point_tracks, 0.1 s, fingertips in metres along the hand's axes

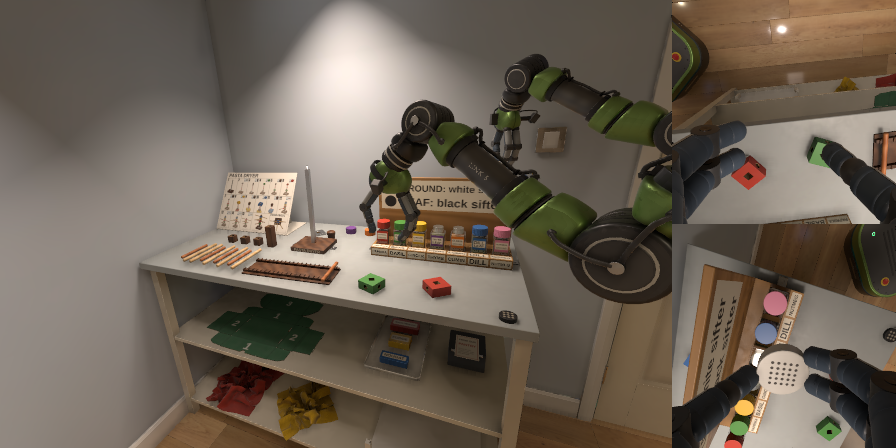R 496 -191 917, 6 95 32, -1 32 -95, 33, tips 0 -28 145, 12 23 146, -12 22 146. L 114 13 679, 2 93 35, -83 -18 53, 57, tips 0 38 145, 12 -36 147, -12 -37 147. Base. Camera 478, -6 -95 -31
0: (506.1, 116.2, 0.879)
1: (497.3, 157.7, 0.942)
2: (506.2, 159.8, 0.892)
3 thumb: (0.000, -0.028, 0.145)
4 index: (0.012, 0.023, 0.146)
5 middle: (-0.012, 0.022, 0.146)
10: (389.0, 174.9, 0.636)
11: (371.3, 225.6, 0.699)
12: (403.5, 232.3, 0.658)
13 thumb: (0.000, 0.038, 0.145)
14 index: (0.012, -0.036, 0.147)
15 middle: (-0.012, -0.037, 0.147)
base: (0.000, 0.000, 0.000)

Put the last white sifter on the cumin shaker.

0: (505.7, 116.4, 0.880)
1: (498.2, 158.2, 0.936)
2: (504.7, 159.7, 0.900)
3 thumb: (0.000, -0.022, 0.144)
4 index: (0.012, 0.019, 0.145)
5 middle: (-0.012, 0.018, 0.145)
10: (388.7, 175.2, 0.637)
11: (371.0, 225.8, 0.700)
12: (403.2, 232.4, 0.659)
base: (-0.026, 0.038, -0.075)
